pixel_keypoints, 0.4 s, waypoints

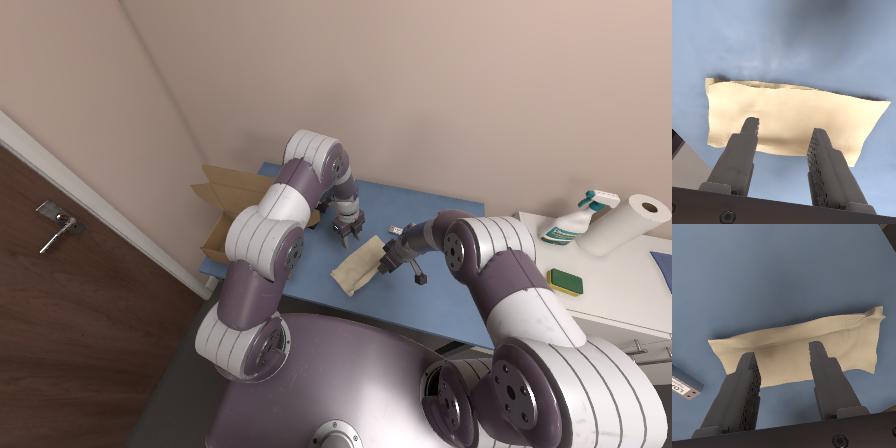R 166 131 822, -13 43 89, -76 53 -37, 43. L 51 56 873, 11 66 74, 76 -53 36, 43. Base. Camera 1670, 0 -57 -82

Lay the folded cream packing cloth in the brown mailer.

R549553604543558592530574594 L515507590526533573513549574 B500500500
